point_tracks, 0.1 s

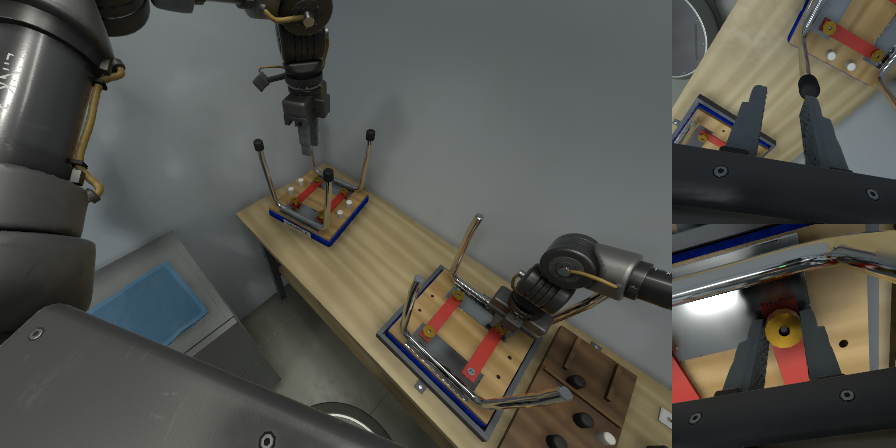R 416 259 671, 8 65 75, 68 52 -52, 27. L -58 -178 601, 1 65 76, 34 -72 61, 29. Base. Camera 753, 0 -65 -76
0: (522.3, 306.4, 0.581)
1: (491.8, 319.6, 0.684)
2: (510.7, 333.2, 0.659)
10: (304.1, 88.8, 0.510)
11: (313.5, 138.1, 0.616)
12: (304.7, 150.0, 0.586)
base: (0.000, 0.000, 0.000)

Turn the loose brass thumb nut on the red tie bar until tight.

0: (521.7, 305.9, 0.582)
1: (489.5, 316.6, 0.689)
2: (513.1, 336.2, 0.654)
10: (304.0, 88.9, 0.509)
11: (313.4, 138.2, 0.616)
12: (304.6, 150.0, 0.586)
